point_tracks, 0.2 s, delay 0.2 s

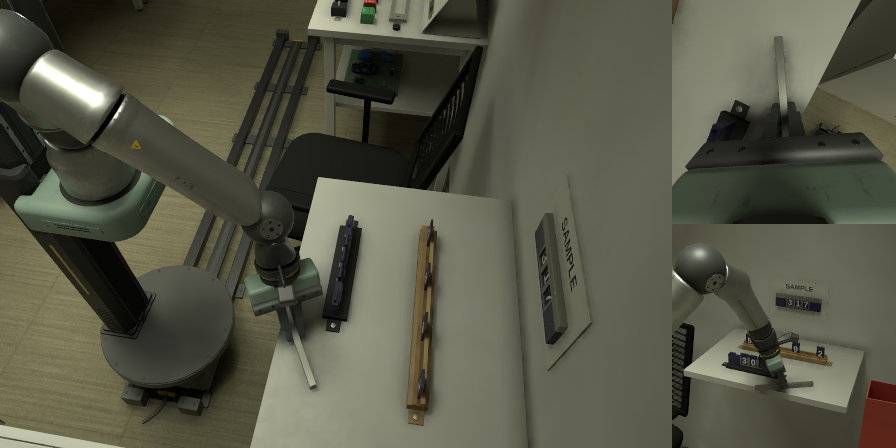R -70 179 831, 13 84 52, -94 28 -22, 10. Base. Camera 785, 0 -61 -79
0: (279.7, 273.3, 0.769)
1: (301.8, 327.1, 0.834)
2: (284.7, 333.0, 0.828)
base: (0.000, 0.000, 0.000)

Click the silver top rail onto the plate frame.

0: (278.8, 270.0, 0.762)
1: (298.3, 325.6, 0.826)
2: (286.8, 329.5, 0.822)
